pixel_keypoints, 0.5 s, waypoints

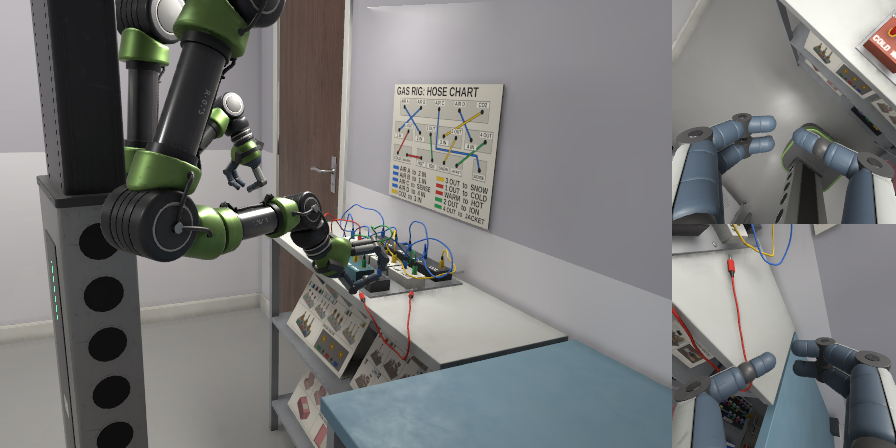R 100 103 1114, 91 30 29, 39 -85 -36, 15, tips 0 -17 129, 12 15 130, -12 15 130. L -262 -99 1498, -13 83 55, 87 36 -34, 16, tips 0 17 130, 12 -16 131, -12 -16 130. Base. Camera 1334, 3 -97 -24

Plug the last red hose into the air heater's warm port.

R498552490539578517542550533t500499500i500501500m500501500 L410391500414452499402443501t500500500i500501500m500501500 B500500500
